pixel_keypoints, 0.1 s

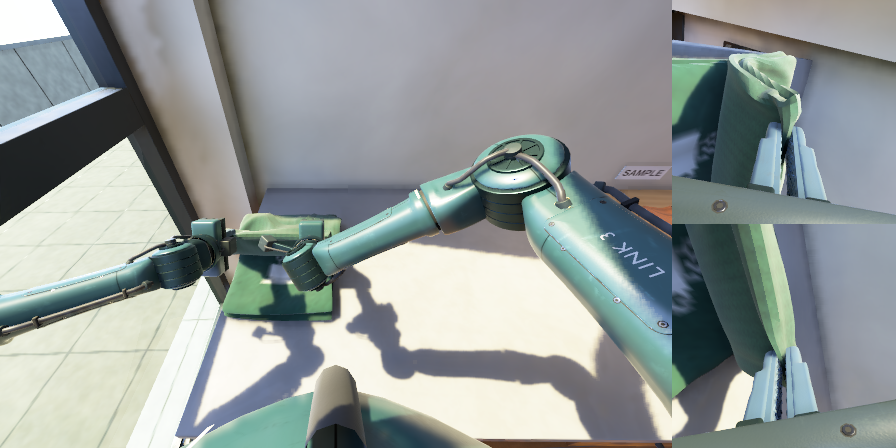R -47 31 612, 0 -18 98, 0 -98 -18, 6. L -253 28 614, -1 -18 98, 0 -98 -18, 7. Base. Head 0 41. Camera 1403, 0 -75 -66

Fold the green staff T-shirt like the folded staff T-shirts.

R475510502479501500479489503 L368507499393486500393498498 B500500500 E500500
